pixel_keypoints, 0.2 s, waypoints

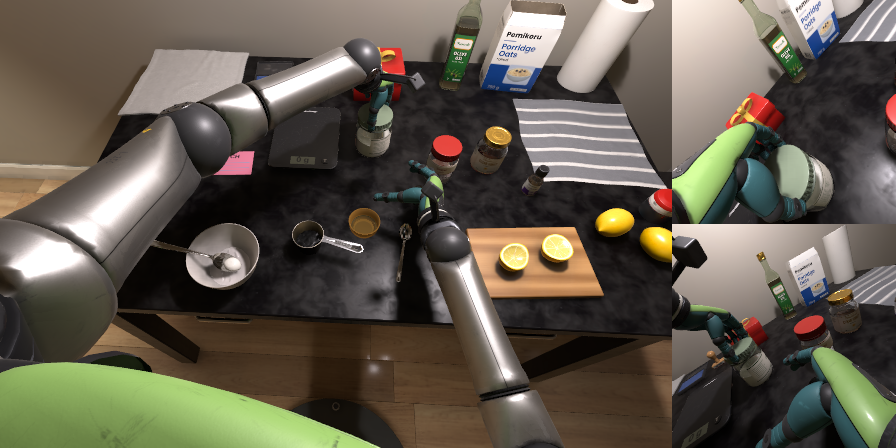R 131 -91 774, -64 -30 71, 70 -60 38, 96, tips 15 -12 123, 23 106 124, 6 106 125, -10 40 66, -22 39 60. L 97 -255 841, 0 53 85, -40 78 -49, 73, tips 15 -4 125, 20 -91 125, 4 -93 125, -12 -88 121, -27 -89 109. Camera 687, 0 -53 -85

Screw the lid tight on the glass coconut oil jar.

R607456499542459499576414499t500500500i499500500m500500500r500500501l500500500 L546268501531350509550325492t501454491i500525498m500515498r500507500l500500500
